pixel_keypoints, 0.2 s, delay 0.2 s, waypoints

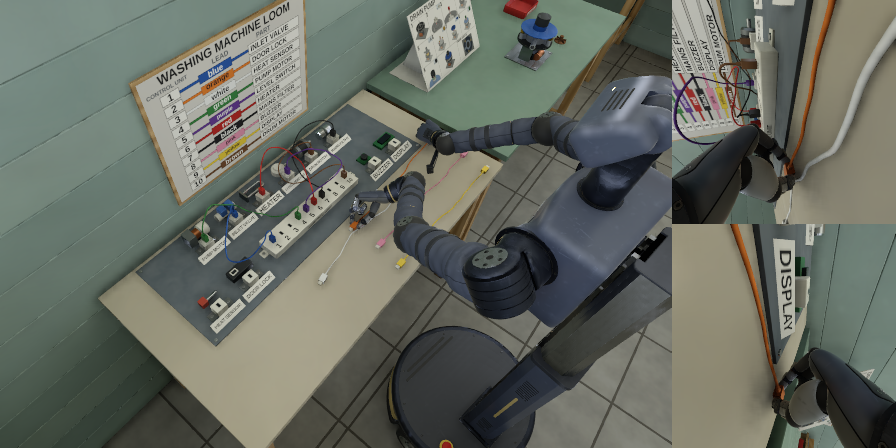R 354 -322 1697, 43 -12 89, -81 -49 32, 4, tips 15 33 124, 16 60 125, 6 44 66, -10 40 59, -21 40 53. L 64 -5 1459, -47 87 15, 81 49 -32, 4, tips 13 -33 125, 17 -59 126, 6 -44 66, -10 -40 59, -21 -39 53. Base. Camera 1194, 3 -58 -81

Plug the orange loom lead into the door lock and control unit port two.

R587354479598359482594357480t502518494i502482493m500501497r500501498l500501499 L538438482521490484518487482t504482495i501517494m500500497r500499498l500500499 B500500500
